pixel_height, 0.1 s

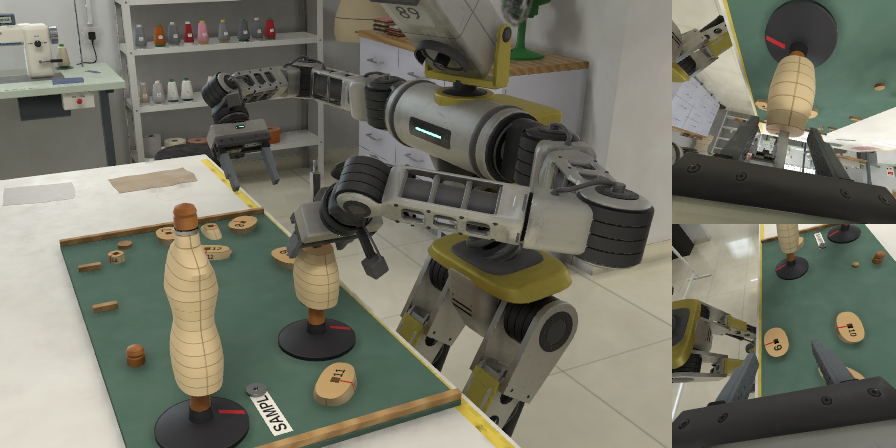R -154 461 1357, 36 68 -64, -87 0 -49, 71. L -28 442 1007, -30 67 68, -92 0 -40, 65. Base. Camera 613, 0 38 93, 100 0 0

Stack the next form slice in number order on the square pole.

R235186136503502501500 L320244178 B500500500
